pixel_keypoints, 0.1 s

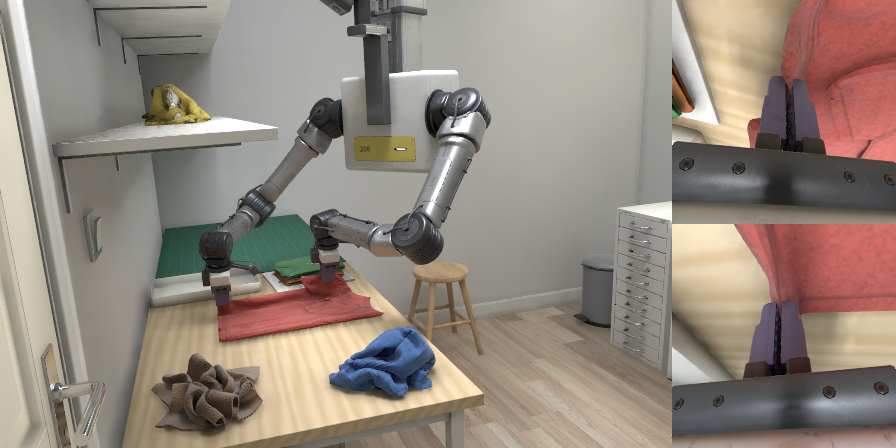R -319 214 1555, 2 92 39, 23 38 -90, 2. L -25 156 1638, 1 91 42, 23 41 -88, 4. Base. Camera 576, -6 -97 -22

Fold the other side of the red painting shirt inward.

R382556488386610489387614494 L492524484492578491492575486
